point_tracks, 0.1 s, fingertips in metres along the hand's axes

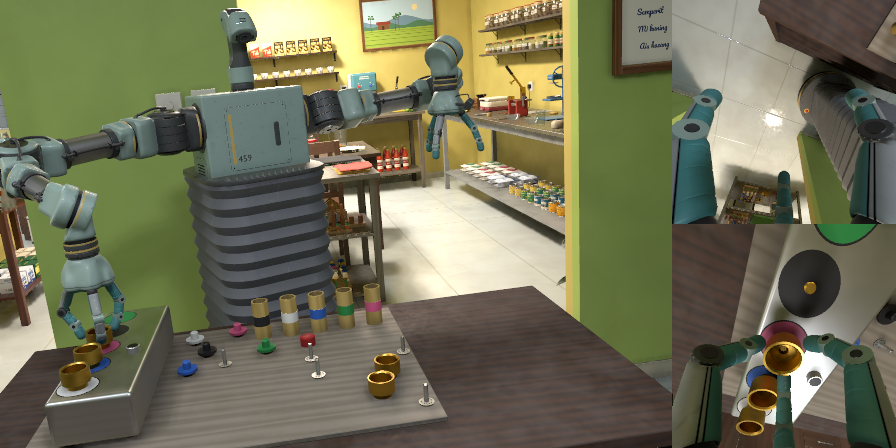R -449 202 1196, 10 97 24, 99 -8 -6, 49, tips 0 -32 146, 28 17 146, -28 17 146. L 291 -194 1635, 9 97 23, -52 25 -82, 142, tips 0 82 147, 71 -41 147, -71 -41 147. Base. Camera 561, -10 -97 -23
0: (85.2, 269.7, 1.167)
1: (79.6, 331.3, 1.198)
2: (115.2, 328.5, 1.194)
3 thumb: (0.000, -0.032, 0.146)
4 index: (0.028, 0.017, 0.146)
5 middle: (-0.028, 0.017, 0.146)
10: (445.1, 101.0, 1.607)
11: (435.1, 152.9, 1.569)
12: (458.9, 143.5, 1.701)
13 thumb: (0.000, 0.082, 0.147)
14 index: (0.071, -0.041, 0.147)
15 middle: (-0.071, -0.041, 0.147)
base: (0.000, 0.000, 0.000)

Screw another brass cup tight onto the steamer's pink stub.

0: (85.2, 269.9, 1.167)
1: (77.6, 335.3, 1.179)
2: (116.2, 325.0, 1.212)
3 thumb: (0.000, -0.033, 0.146)
4 index: (0.029, 0.017, 0.147)
5 middle: (-0.029, 0.017, 0.147)
10: (445.2, 101.0, 1.607)
11: (435.1, 152.9, 1.569)
12: (459.0, 143.6, 1.701)
